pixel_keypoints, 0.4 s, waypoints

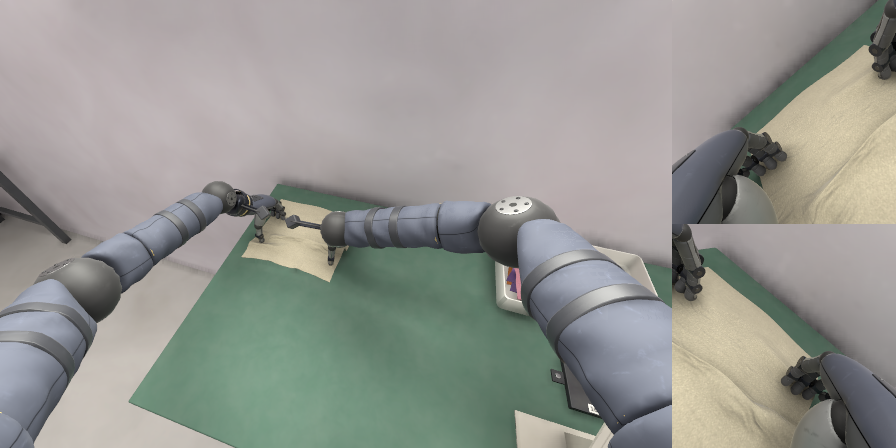R -3 57 817, -7 65 76, 19 -74 65, 84, tips 15 -7 122, 21 93 125, 4 90 125, -12 92 121, -28 93 108. L -184 8 862, 7 68 73, -46 67 -58, 81, tips 15 2 124, 21 -94 125, 4 -93 125, -13 -92 122, -28 -92 108. Base. Head 0 48. Camera 661, 0 -67 -74

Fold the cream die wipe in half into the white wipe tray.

R501487505494551508501511501t500508502i500500500m501507500r500501500l500502499 L425458504424524502446485506t500502500i500501500m500499500r500500500l500499500 B500500500
